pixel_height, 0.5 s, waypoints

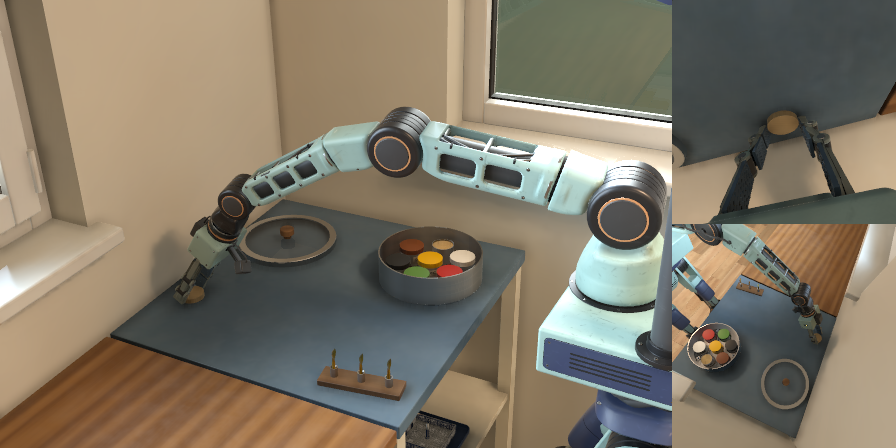R -338 964 1560, -46 84 28, -51 0 -86, 50. Base. Camera 990, -2 47 88, 100 5 0

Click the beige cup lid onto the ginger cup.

R195279039500505500490
